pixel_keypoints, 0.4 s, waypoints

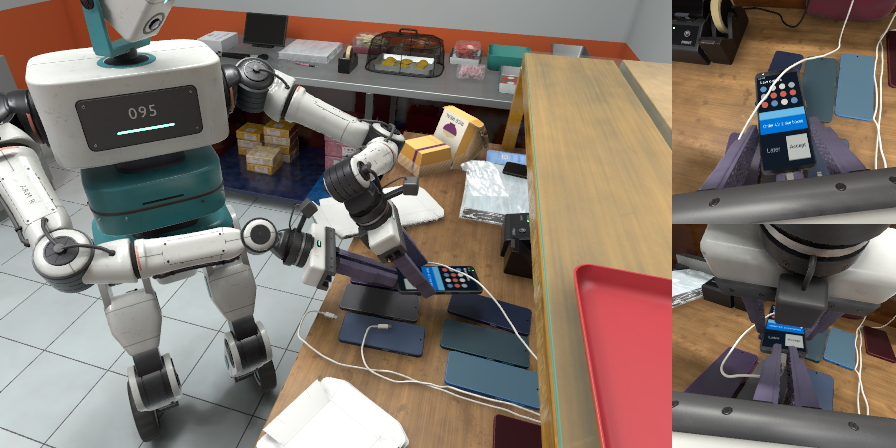R 101 99 868, 93 30 23, 2 58 -82, 9. L 167 98 869, 58 66 48, 1 58 -81, 73. Camera 1452, 1 -82 -58

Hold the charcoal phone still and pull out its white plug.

R490549499548569496549580505 L553514498590597503582553494
